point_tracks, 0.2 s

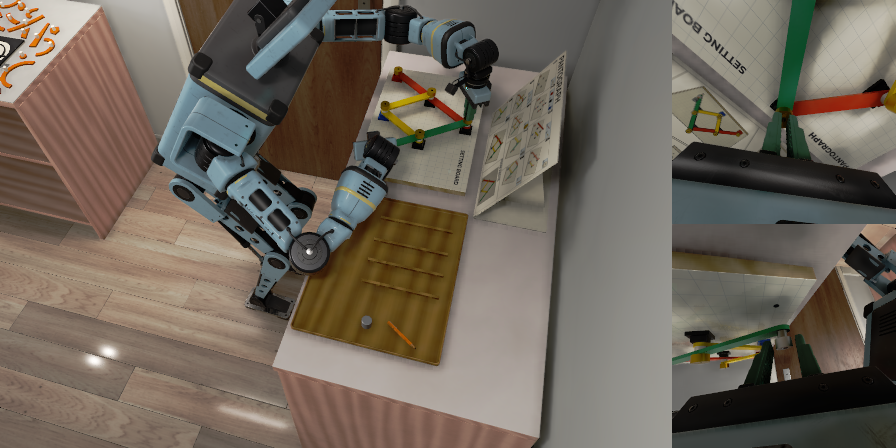R 96 -221 1596, -8 -22 97, -99 13 -5, 31. L 389 -320 1653, 4 59 80, -28 -77 58, 9. Base. Camera 1239, -4 -59 -80
0: (375.1, 148.5, 1.480)
1: (377.8, 143.5, 1.598)
2: (360.0, 145.8, 1.595)
10: (474.4, 81.1, 1.556)
11: (465.9, 110.4, 1.661)
12: (469.9, 116.9, 1.644)
base: (0.000, 0.000, 0.000)

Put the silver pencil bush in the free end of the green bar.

0: (375.5, 148.6, 1.480)
1: (378.1, 143.5, 1.598)
2: (360.3, 145.8, 1.596)
10: (474.1, 83.4, 1.562)
11: (465.5, 112.4, 1.667)
12: (469.5, 119.0, 1.651)
